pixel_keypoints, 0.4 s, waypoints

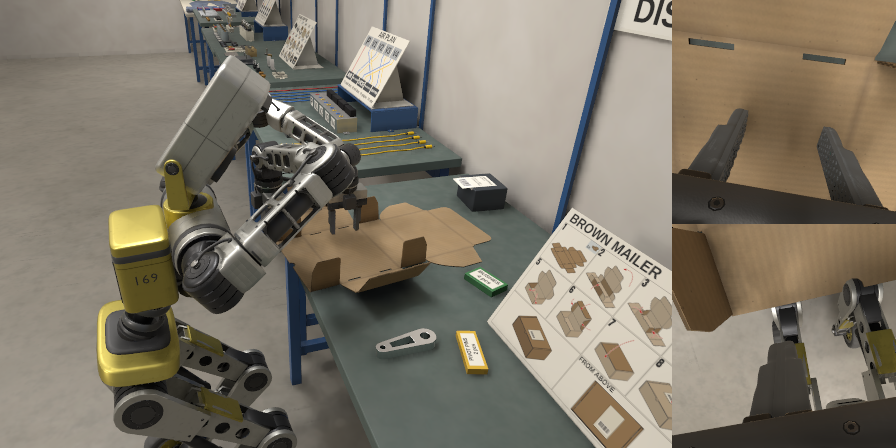R -168 17 1314, -1 88 47, 43 43 -79, 0. L 23 10 1402, -1 87 48, 94 -15 30, 59. Base. Camera 724, 1 -87 -48

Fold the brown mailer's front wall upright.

R430449542431506541433511541 L508459510519512513495522507 B500500500
